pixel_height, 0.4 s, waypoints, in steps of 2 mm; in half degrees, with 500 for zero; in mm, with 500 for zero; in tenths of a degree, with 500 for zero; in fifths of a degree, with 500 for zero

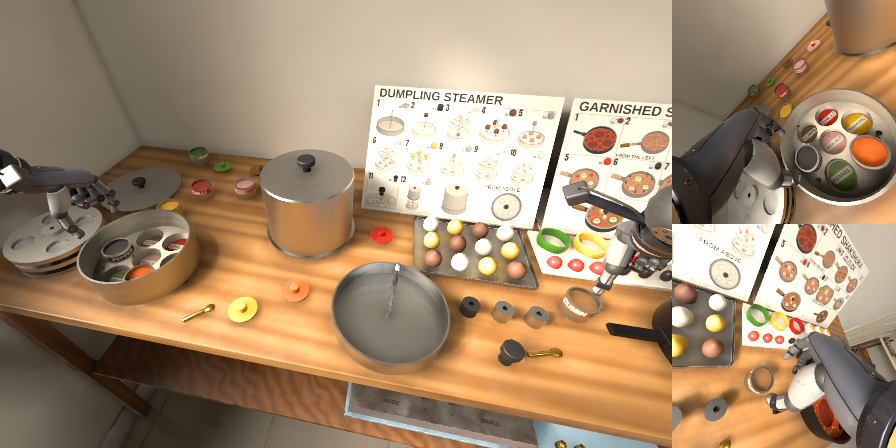R 447 404 316, 5 100 -6, 69 1 72, 40, tips 15 9 125, 15 84 126, 7 43 74, -10 40 66, -21 39 59. L -464 392 441, 0 100 0, -35 0 -94, 40, tips 15 -8 124, 15 -84 126, 6 -43 70, -10 -41 60, -22 -40 54. Base. Head 8 43. Camera 1375, 0 68 74, 100 0 0

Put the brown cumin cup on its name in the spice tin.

R592285469500504499504t500498500i500503500m500500501r500500501l500500501 L093215496500499500501t500499500i500500500m500499504r500502505l501501505
